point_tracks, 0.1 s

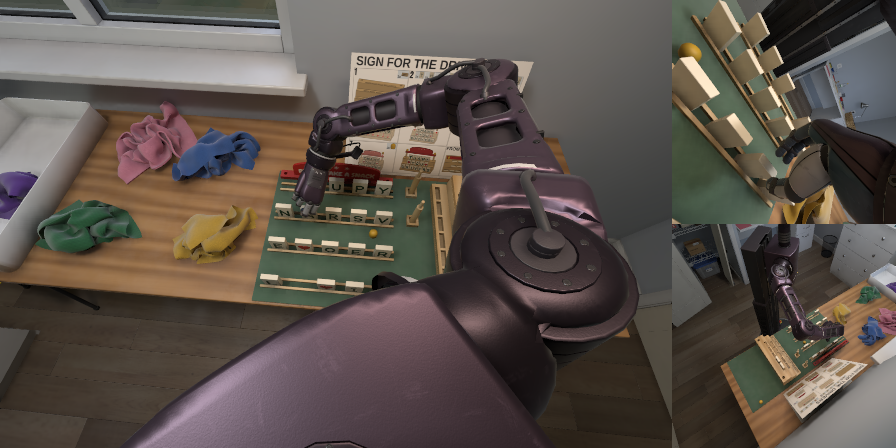R -69 -51 658, -37 31 88, -11 92 -38, 25, tips 12 20 104, 20 58 105, 5 58 106, -8 34 55, -18 33 50. Base. Head -32 64. Camera 656, 0 -44 -90
0: (322.8, 180.1, 0.553)
1: (308.2, 194.1, 0.666)
2: (305.5, 210.6, 0.649)
3: (0.012, 0.020, 0.104)
4: (0.020, 0.058, 0.105)
5: (0.005, 0.058, 0.106)
6: (-0.008, 0.034, 0.055)
7: (-0.018, 0.033, 0.050)
base: (0.000, 0.000, 0.000)
head: (-0.558, 1.116)

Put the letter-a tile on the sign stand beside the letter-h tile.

0: (323.5, 180.3, 0.552)
1: (308.8, 194.3, 0.665)
2: (306.0, 210.8, 0.648)
3: (0.013, 0.020, 0.104)
7: (-0.017, 0.033, 0.049)
